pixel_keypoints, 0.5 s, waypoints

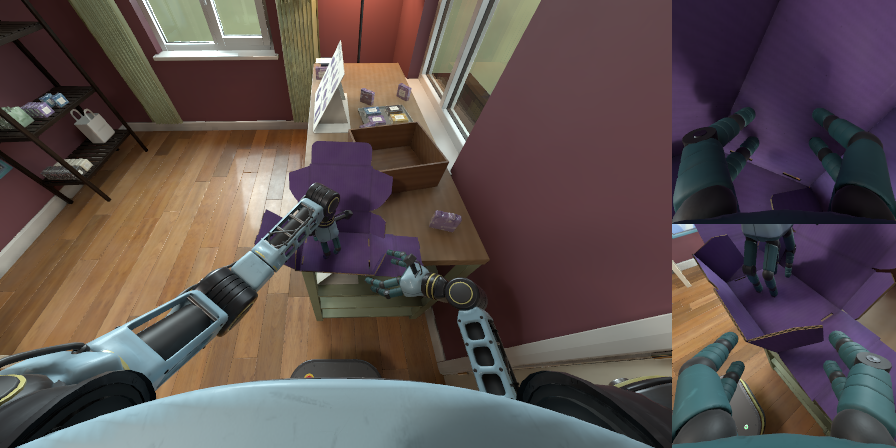R 136 134 645, -64 -8 77, 63 -63 45, 95, tips 18 -56 132, 19 55 132, -19 54 132, -19 -55 132. L -34 67 739, 0 58 81, 45 73 -52, 59, tips 19 37 131, 19 -38 131, -19 -37 131, -19 37 131. Base. Head 0 54. Camera 1477, 0 -58 -81

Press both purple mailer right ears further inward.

R614543537567577494573519524t500490500i500511500m500512500r500489500 L487500512493543514484519506t500499500i500502500m500499500r500497500 B500500500
